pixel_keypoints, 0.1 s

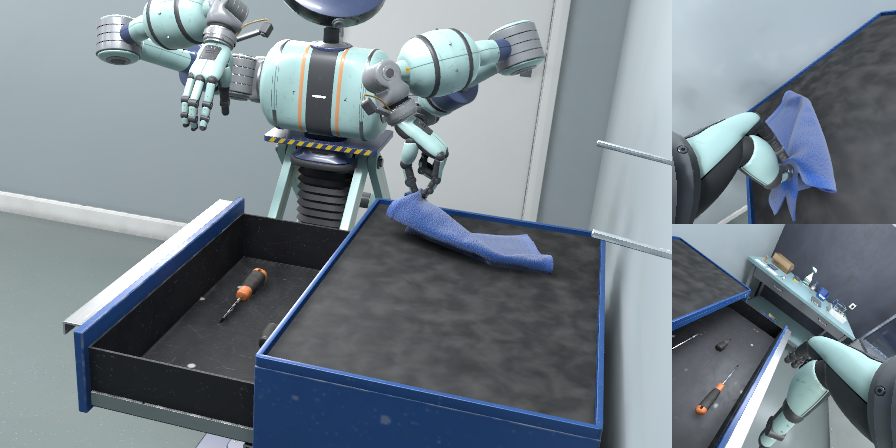R -236 -207 1634, -6 92 38, -29 35 -89, 96, tips 15 -12 123, 21 106 124, 4 106 125, -13 107 122. L 155 -61 1578, -11 91 39, -95 -21 23, 0, tips 16 -39 123, 16 -56 124, 7 -45 63, -10 -43 56. Camera 779, 6 -92 -38

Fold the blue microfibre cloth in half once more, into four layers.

R377246500 L582370507566459507575462508t501491497i502509497m500500500r500500500
